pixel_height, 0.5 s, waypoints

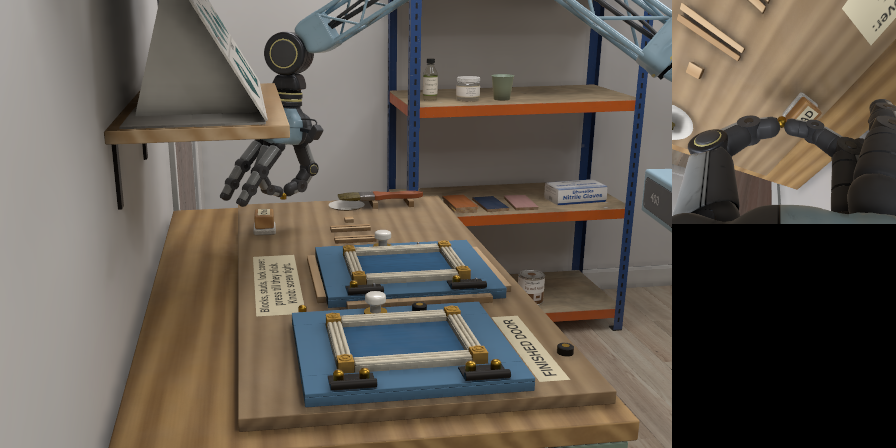R -113 416 1545, -8 99 -6, -76 -10 -64, 5, tips 0 -17 158, 30 114 166, 0 11 160, -30 113 166. Base. Camera 507, 0 30 95, 100 1 0

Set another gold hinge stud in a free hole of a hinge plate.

R349204108501500498495t500502499i500500500m500497499r500500500 B500500500
